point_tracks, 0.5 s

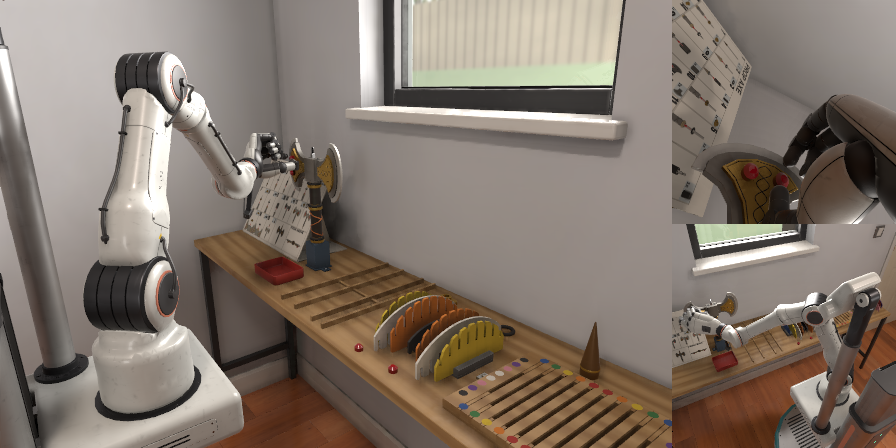R -133 -199 1471, 81 -19 56, -58 -45 68, 14, tips 25 41 155, 25 92 157, 9 62 105, -14 58 91, -31 57 82. Base. Camera 555, -4 -96 -29
0: (255.1, 161.8, 1.404)
1: (293.8, 158.9, 1.460)
2: (288.0, 154.9, 1.483)
3: (0.025, 0.041, 0.155)
4: (0.025, 0.092, 0.157)
5: (0.009, 0.062, 0.105)
6: (-0.014, 0.058, 0.091)
7: (-0.031, 0.057, 0.082)
base: (0.000, 0.000, 0.000)

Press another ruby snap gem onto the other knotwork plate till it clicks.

0: (251.8, 162.6, 1.397)
1: (290.8, 159.6, 1.453)
2: (285.1, 155.6, 1.475)
3: (0.025, 0.042, 0.155)
4: (0.025, 0.091, 0.157)
6: (-0.014, 0.058, 0.093)
7: (-0.030, 0.056, 0.084)
